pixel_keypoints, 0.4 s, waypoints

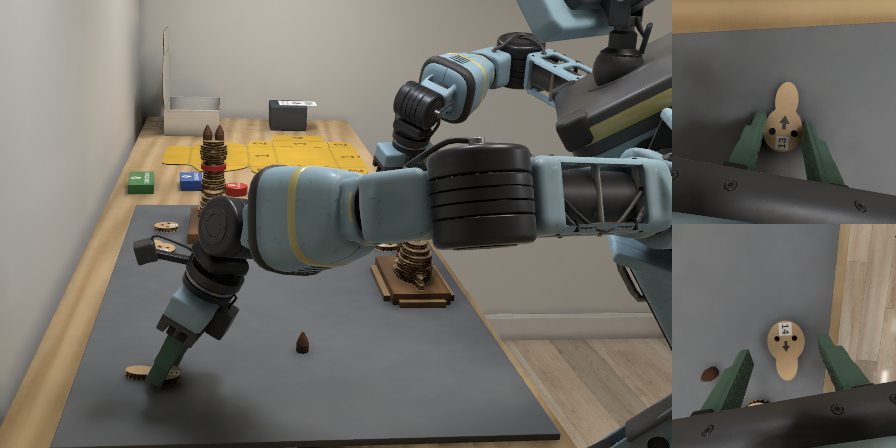R 115 -43 1670, -16 82 55, 92 -8 39, 67. L -209 174 1061, -47 81 34, 20 -28 94, 37. Base. Camera 515, 4 -95 -30

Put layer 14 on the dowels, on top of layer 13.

L439475549414575555393591570 B500500500
